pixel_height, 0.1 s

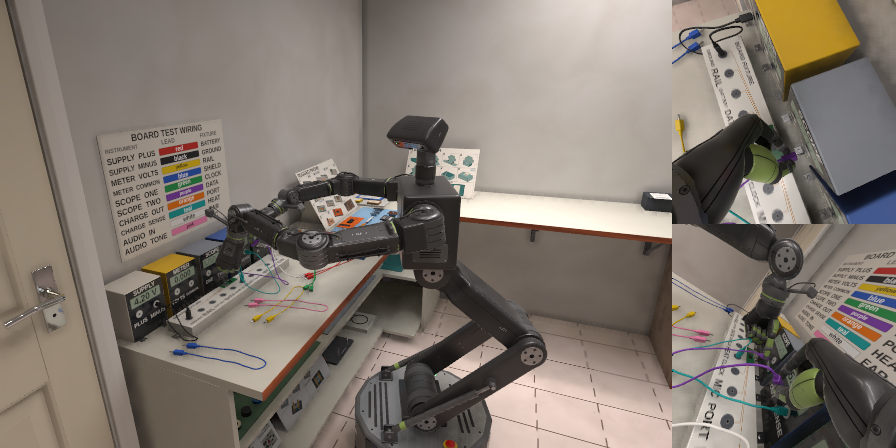R -308 537 1420, -34 87 -35, -58 -49 -65, 1, tips 14 35 124, 16 57 126, 7 45 64, -10 43 57, -22 41 52. L -379 584 1306, -13 74 66, 34 -59 73, 1, tips 15 -36 125, 16 -58 126, 6 -45 63, -10 -43 56, -22 -41 51. Base. Camera 665, -1 32 95, 100 2 0

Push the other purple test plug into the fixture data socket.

R253240128500500500499t501508498i501492497m500500500r500500500l500500499 L226266081500500500499t501489497i502511496m500500500r500500500l500500500 B500500500
